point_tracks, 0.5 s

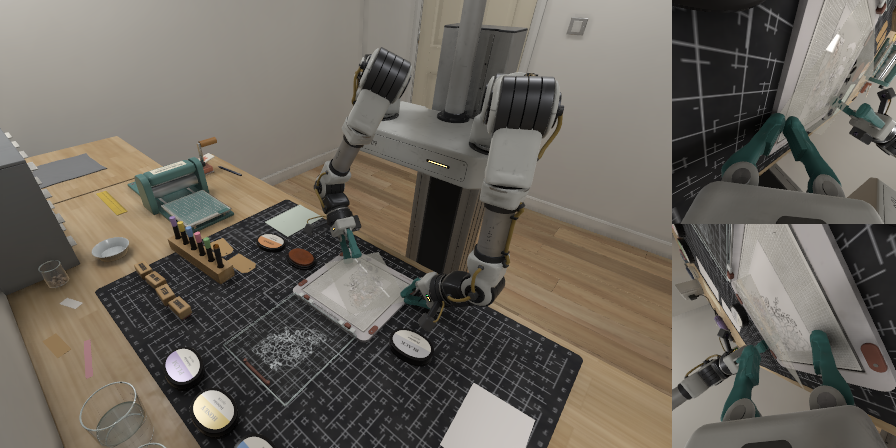R 39 80 891, 29 93 -22, -25 30 92, 56. L 166 165 814, -56 27 78, -49 -87 -5, 0. Camera 618, 0 -83 -56
0: (336.8, 210.6, 0.917)
1: (355.1, 251.3, 0.856)
2: (346.3, 257.7, 0.926)
10: (449.8, 288.4, 0.719)
11: (405.2, 291.2, 0.813)
12: (409.4, 298.6, 0.814)

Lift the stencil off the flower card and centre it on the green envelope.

0: (336.7, 210.7, 0.917)
1: (355.1, 251.4, 0.856)
2: (346.3, 257.8, 0.926)
10: (449.2, 289.7, 0.722)
11: (404.9, 292.4, 0.815)
12: (409.1, 299.8, 0.816)
